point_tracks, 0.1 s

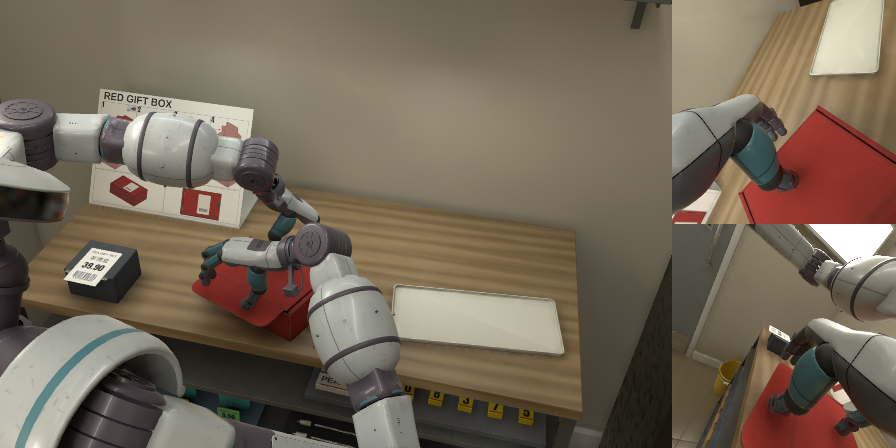R -218 131 1406, -41 64 65, -83 -56 3, 70, tips 22 13 153, 30 103 155, 6 103 154. L -102 67 1545, -21 86 46, -77 14 -62, 70, tips 21 -13 153, 30 -103 154, 6 -103 154. Base. Camera 1057, 2 -81 -59
0: (245.9, 251.3, 1.328)
1: (245.0, 300.5, 1.405)
2: (208.2, 275.4, 1.407)
3: (0.022, 0.013, 0.153)
4: (0.030, 0.103, 0.155)
5: (0.006, 0.103, 0.154)
10: (299.0, 205.9, 1.490)
11: (271.9, 256.8, 1.517)
12: (305.0, 249.9, 1.573)
13: (0.021, -0.013, 0.153)
14: (0.030, -0.103, 0.154)
15: (0.006, -0.103, 0.154)
base: (0.000, 0.000, 0.000)

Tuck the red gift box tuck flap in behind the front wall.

0: (245.1, 251.2, 1.327)
1: (244.4, 300.4, 1.404)
2: (207.3, 275.1, 1.407)
3: (0.022, 0.012, 0.153)
10: (298.5, 209.1, 1.491)
11: (270.9, 259.8, 1.517)
12: (304.0, 253.1, 1.574)
